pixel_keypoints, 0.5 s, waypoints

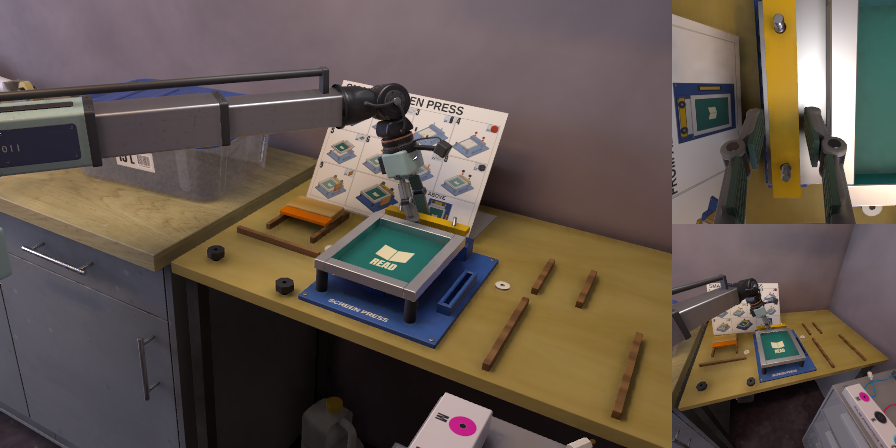R 164 -25 1317, 29 92 26, -51 37 -77, 35. Base. Camera 644, 4 -89 -45

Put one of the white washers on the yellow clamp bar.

R553367478578442484567460479 B500500500
